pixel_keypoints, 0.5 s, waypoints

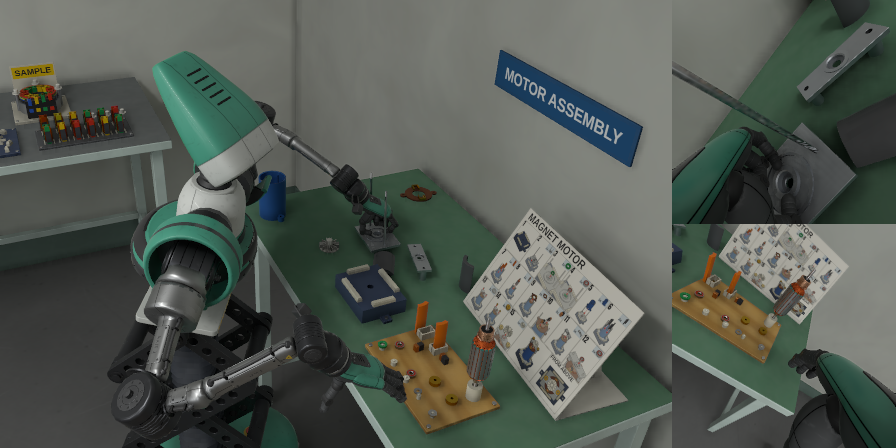R 45 325 1329, -2 84 55, 94 -17 31, 96, tips 16 -23 118, 21 116 118, 4 117 119, -12 117 116, -28 113 96. L 117 31 2067, -5 77 63, -98 6 -16, 17, tips 17 -25 107, 17 -70 108, 6 -45 63, -10 -43 57, -22 -41 52. Base. Camera 1161, 3 -84 -54

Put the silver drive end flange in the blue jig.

R526689500494772500551748500t500500500i500500500m500500500r500500500l500501499 L543455488536504489544504488t502476487i505524487m500500502r500501501l501500501 B500499500
